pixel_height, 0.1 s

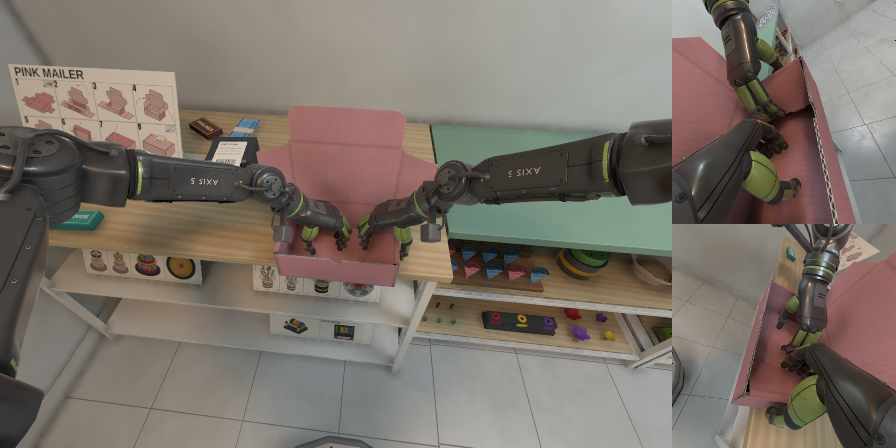R 102 527 401, 2 100 -5, -90 4 43, 64, tips 15 11 125, 21 89 126, 4 91 125, -12 92 121, -28 90 109. L -22 556 428, 1 100 0, -97 1 -24, 47, tips 16 -16 124, 20 -78 125, 5 -78 126, -13 -78 121, -27 -80 109. Base. Head 7 48. Camera 573, 0 74 67, 100 0 0

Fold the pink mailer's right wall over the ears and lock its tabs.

R385253033495492510494t500504500i500498500m500495500r500499500l500496501 L324251004499501500498t498498500i500500501m499500500r500500500l500500500 B500500500
